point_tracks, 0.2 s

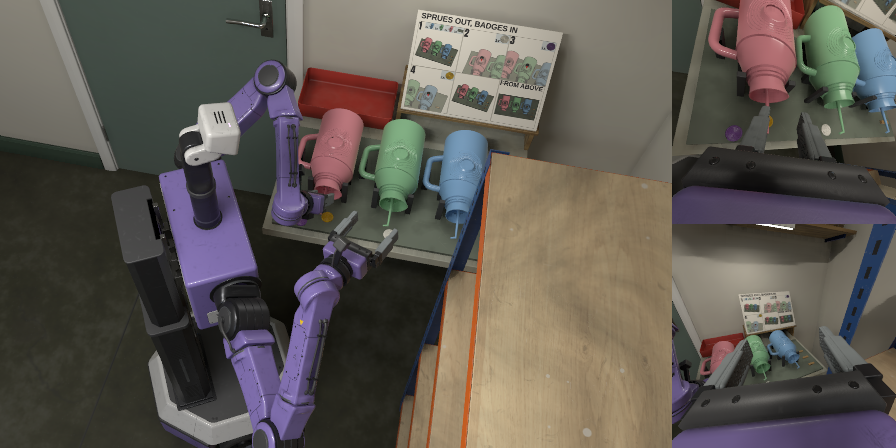R 81 8 1538, 57 -63 52, 81 38 -44, 94. L -38 -75 1964, 40 -16 90, 91 19 -37, 40. Base. Camera 1777, 4 -54 -84
0: (340.7, 263.2, 1.476)
1: (350.6, 216.8, 1.563)
2: (394.4, 236.7, 1.513)
10: (302.6, 201.6, 1.856)
11: (331.3, 197.9, 1.953)
12: (311.8, 194.1, 1.975)
base: (0.000, 0.000, 0.000)

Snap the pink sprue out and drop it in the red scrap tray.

0: (340.7, 263.0, 1.476)
1: (350.5, 216.6, 1.564)
2: (394.3, 236.4, 1.513)
10: (302.3, 209.1, 1.881)
11: (327.4, 202.8, 1.984)
12: (307.4, 201.9, 2.003)
